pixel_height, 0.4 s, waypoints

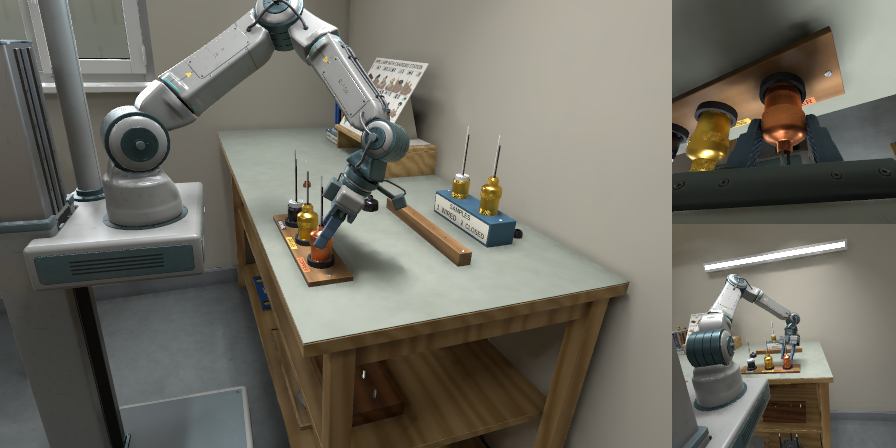R -19 362 794, -50 87 3, -5 1 -100, 46. Base. Camera 432, 1 39 92, 100 -2 0

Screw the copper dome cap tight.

R321238065500617501490 B500500500
